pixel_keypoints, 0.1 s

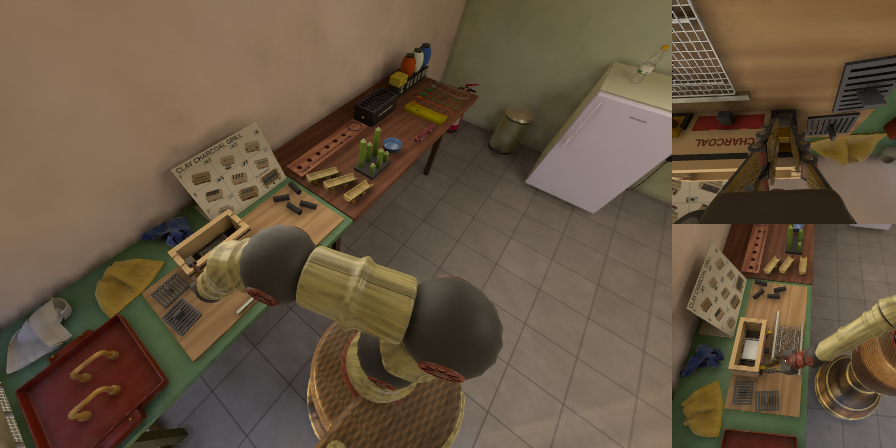R -460 189 927, -50 9 86, -65 62 -44, 16. Base. Camera 953, 0 -58 -81

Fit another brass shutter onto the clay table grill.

R373585507373576504366584509 B500500500
